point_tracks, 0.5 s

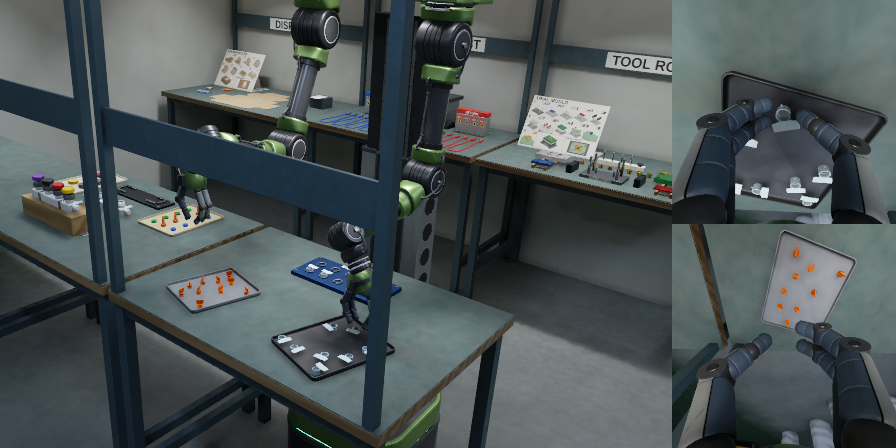R -403 -22 1841, -4 93 37, 85 23 -47, 26, tips 0 -22 145, 12 21 147, -12 21 147. L 61 253 1717, -6 90 42, 69 35 -64, 26, tips 0 22 145, 12 -21 146, -12 -21 147. Base. Camera 1727, 4 -93 -37
0: (190.6, 174.7, 1.796)
1: (186.5, 213.5, 1.852)
2: (198.6, 217.0, 1.830)
3: (0.000, -0.022, 0.145)
4: (0.012, 0.021, 0.147)
5: (-0.012, 0.021, 0.147)
10: (361.7, 279.6, 1.666)
11: (364.3, 323.0, 1.702)
12: (351.9, 315.3, 1.731)
13: (0.000, 0.022, 0.145)
14: (0.012, -0.021, 0.146)
15: (-0.012, -0.021, 0.147)
base: (0.000, 0.000, 0.000)

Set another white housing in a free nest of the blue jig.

0: (190.6, 174.7, 1.797)
1: (186.4, 213.4, 1.852)
2: (198.7, 217.0, 1.830)
10: (360.4, 282.8, 1.671)
11: (363.0, 326.1, 1.706)
12: (350.8, 318.5, 1.735)
